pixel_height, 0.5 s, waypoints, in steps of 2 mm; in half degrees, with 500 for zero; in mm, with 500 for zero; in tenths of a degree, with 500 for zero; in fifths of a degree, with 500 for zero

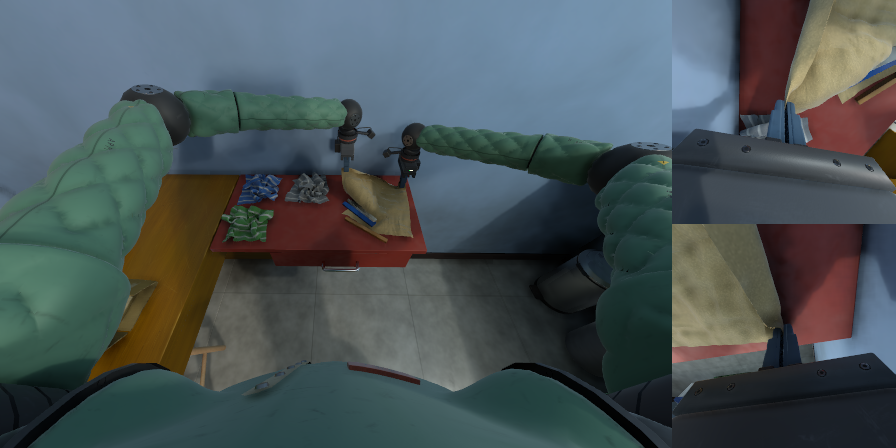R 273 637 703, 1 100 -7, 1 7 100, 2. L 39 561 714, 0 100 -2, -2 -2 -100, 2. Base. Head 0 52. Camera 1433, 0 79 61, 100 0 0

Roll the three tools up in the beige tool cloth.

R400185389501500500503 L346168431502499500498 B500500500 E501500
